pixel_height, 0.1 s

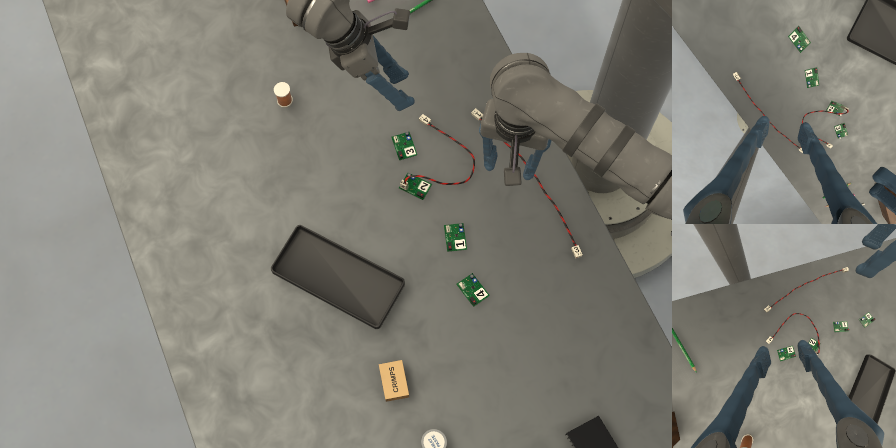R -22 1514 821, 47 88 -11, 14 -20 -97, 44. L 153 1498 668, 1 100 0, -95 1 30, 46. Camera 1686, -8 93 36, 100 9 0

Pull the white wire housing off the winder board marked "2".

R394108148499521477500 L488175168500470501499
